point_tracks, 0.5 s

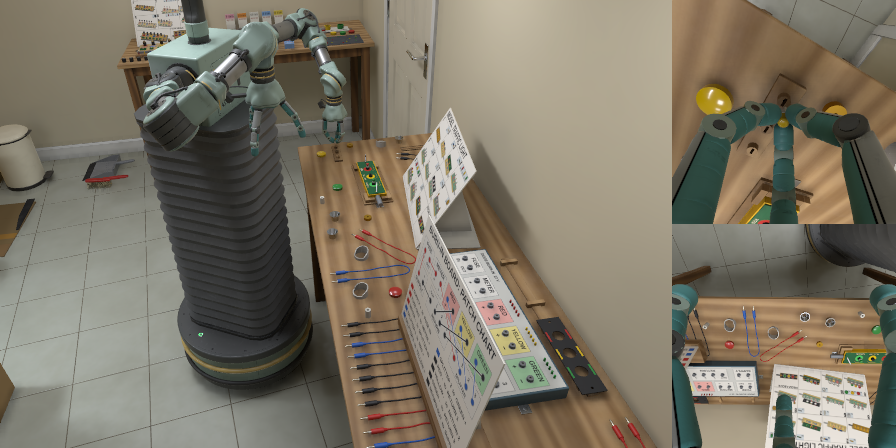R -168 -224 1375, 4 81 58, 36 -56 75, 142, tips 0 -82 147, 71 41 147, -71 41 147. L -1 -334 2121, 4 81 58, 40 -55 73, 5, tips 0 10 146, 10 -6 146, -9 -5 146. Base. Camera 1016, -4 -81 -58
0: (263.5, 90.1, 1.305)
1: (254.0, 149.6, 1.315)
2: (282.8, 121.7, 1.436)
3: (0.000, -0.082, 0.147)
4: (0.071, 0.041, 0.147)
5: (-0.071, 0.041, 0.147)
10: (333.5, 109.5, 2.051)
11: (336.2, 136.6, 2.130)
12: (333.6, 139.4, 2.112)
13: (0.000, 0.010, 0.146)
14: (0.010, -0.006, 0.146)
15: (-0.009, -0.005, 0.146)
base: (0.000, 0.000, 0.000)

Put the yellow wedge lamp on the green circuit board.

0: (263.6, 90.2, 1.305)
1: (254.1, 149.7, 1.314)
2: (282.9, 121.9, 1.436)
10: (345.9, 109.6, 1.945)
11: (347.8, 138.5, 2.023)
12: (345.8, 140.8, 2.008)
13: (0.000, 0.005, 0.144)
14: (0.003, -0.001, 0.143)
15: (-0.003, -0.002, 0.143)
